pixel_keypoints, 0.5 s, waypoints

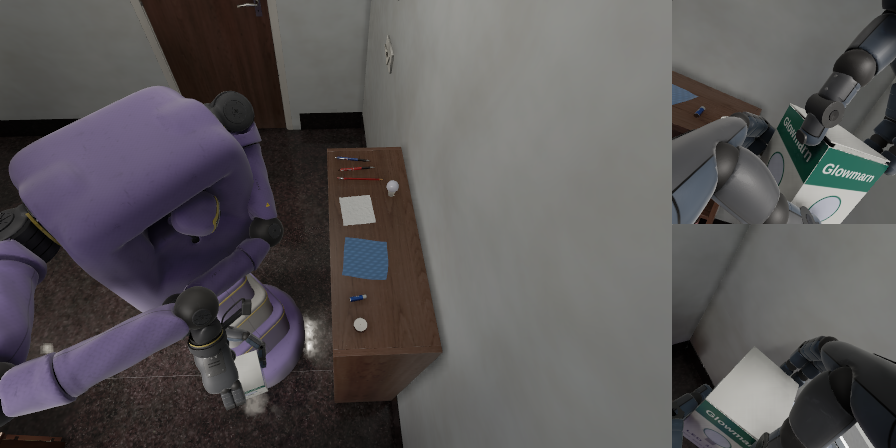R -211 310 688, -13 52 85, 34 82 -45, 66, tips 17 -1 106, 26 81 107, 7 81 107. L -205 323 759, 35 93 -12, -92 32 -24, 65, tips 19 0 106, 26 -81 107, 7 -81 107. Camera 2015, 0 -56 -83

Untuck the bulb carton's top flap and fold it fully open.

R407701494394698473401752483t500514501i500490500m500495500 L393637504393723508424704503t497485500i500512500m500506500
